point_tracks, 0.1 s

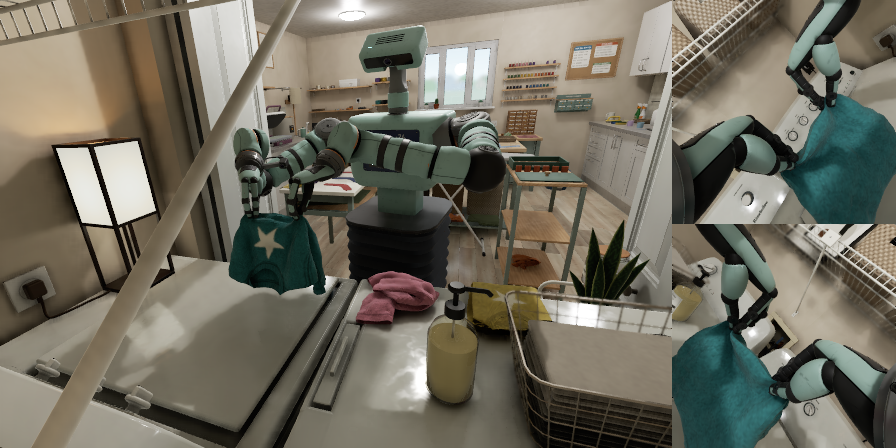R -175 -24 700, 10 99 -3, 4 -4 -100, 0, tips 13 33 105, 17 45 106, 4 46 105. L -79 -19 673, -19 98 6, 63 8 77, 0, tips 10 -37 104, 19 -39 105, 3 -49 105. Base. Camera 470, -6 -93 -35
0: (248.7, 156.5, 0.704)
1: (254.5, 212.1, 0.710)
2: (252.6, 211.4, 0.690)
3: (0.013, 0.033, 0.105)
4: (0.017, 0.045, 0.106)
5: (0.004, 0.046, 0.105)
10: (307.6, 155.9, 0.666)
11: (300.1, 214.1, 0.681)
12: (293.1, 213.1, 0.665)
13: (0.010, -0.037, 0.104)
14: (0.019, -0.039, 0.105)
15: (0.003, -0.049, 0.105)
base: (0.000, 0.000, 0.000)

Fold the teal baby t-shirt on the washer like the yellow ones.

0: (249.0, 156.3, 0.704)
1: (254.7, 211.9, 0.710)
2: (252.8, 211.2, 0.690)
3: (0.015, 0.057, 0.094)
4: (0.016, 0.026, 0.098)
5: (0.003, 0.040, 0.101)
10: (307.9, 155.7, 0.666)
11: (300.4, 213.9, 0.681)
12: (293.4, 212.9, 0.665)
13: (0.015, -0.059, 0.094)
14: (0.015, -0.025, 0.097)
15: (0.004, -0.041, 0.101)
base: (0.008, 0.001, -0.059)
